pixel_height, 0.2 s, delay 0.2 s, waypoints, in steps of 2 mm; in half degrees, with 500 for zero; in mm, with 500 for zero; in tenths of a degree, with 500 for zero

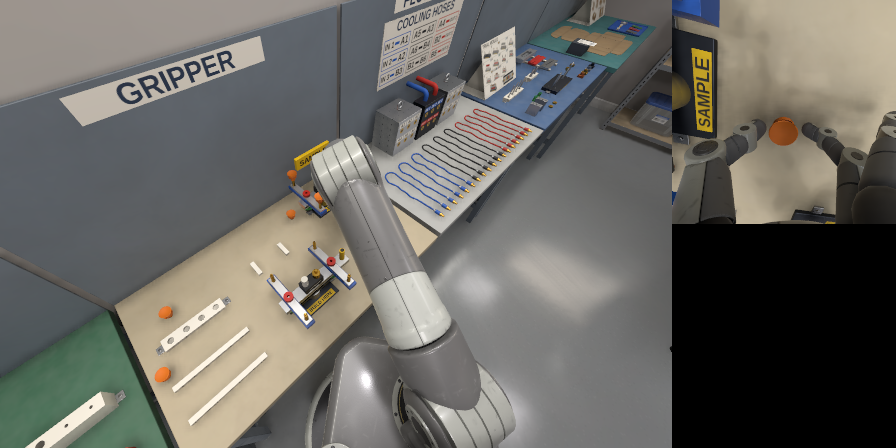R 41 845 636, 0 100 0, 80 0 -59, 48, tips 0 -37 176, 30 125 157, 0 35 178, -30 125 157. Base. Camera 1725, 0 80 59, 100 0 0

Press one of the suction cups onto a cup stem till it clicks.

R345221440500500500488t500507500i500499500m500493500r500500500 B500500500
